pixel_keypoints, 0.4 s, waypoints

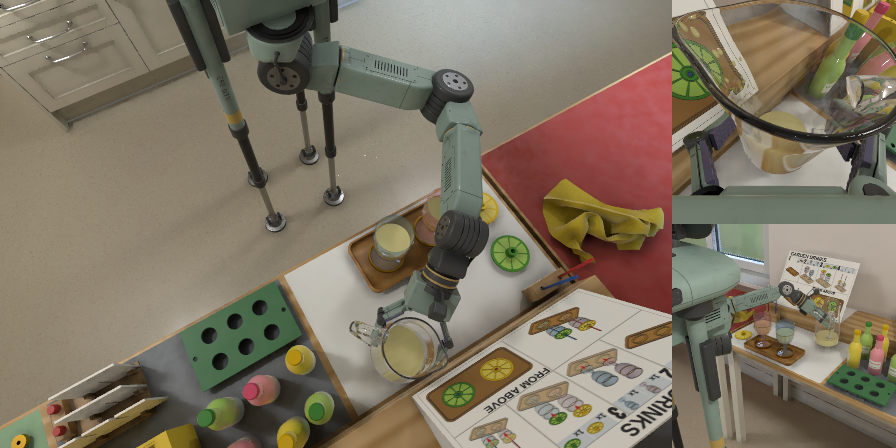R 131 237 730, -34 90 28, -93 -36 3, 107. Base. Camera 905, -1 -37 -93

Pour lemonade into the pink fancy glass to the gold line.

R592605517593700516540668515 B500500500
